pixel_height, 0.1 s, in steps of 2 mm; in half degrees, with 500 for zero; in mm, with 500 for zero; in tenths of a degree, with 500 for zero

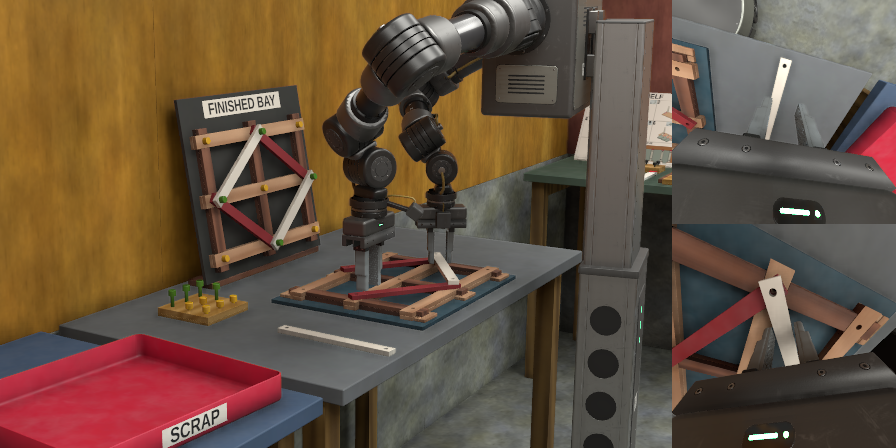R 237 583 2346, 0 100 0, 100 0 6, 29. L 59 499 1836, 0 100 0, -52 0 -85, 33. Base. Camera 1432, 0 21 98, 100 0 0

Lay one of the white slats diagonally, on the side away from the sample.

R439257425500500500505 L368280466 B500500500
